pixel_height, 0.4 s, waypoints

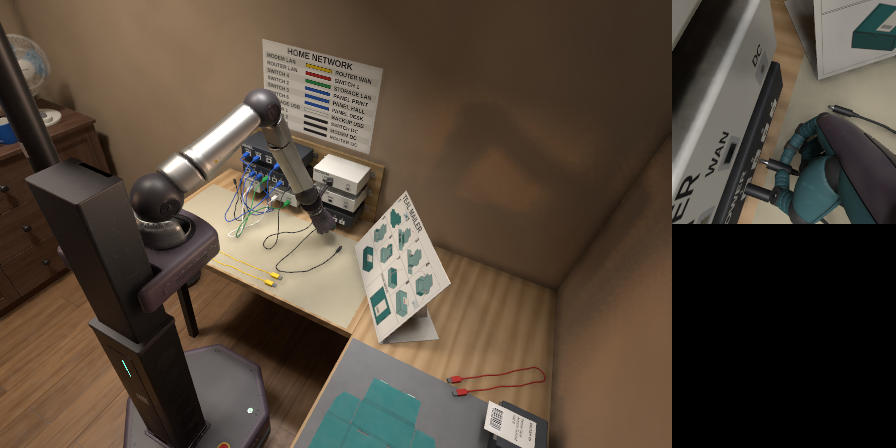R 33 954 1133, -15 75 64, 77 50 -40, 1, tips 18 35 107, 20 56 108, 7 45 62, -11 44 56, -22 42 51. Base. Camera 997, 6 64 76, 100 -9 0

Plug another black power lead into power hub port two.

R322221044500500500499t501507497i501492495m500500500r500500500l500500500
